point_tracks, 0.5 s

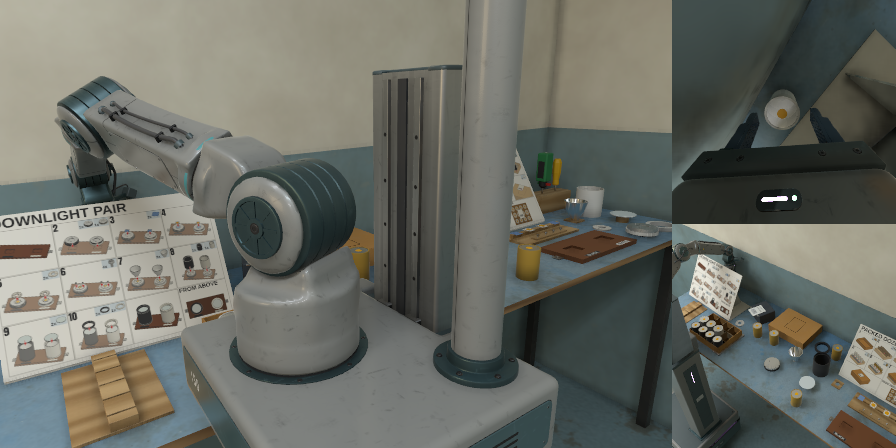R -512 91 1088, 7 92 38, 94 6 -33, 74. Base. Camera 469, -3 -96 -27
0: (100.9, 214.3, 1.042)
1: (98.7, 260.5, 1.104)
2: (130.5, 264.2, 1.073)
base: (0.000, 0.000, 0.000)

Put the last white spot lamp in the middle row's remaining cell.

0: (105.0, 227.6, 1.056)
1: (97.3, 274.7, 1.105)
2: (134.9, 275.4, 1.094)
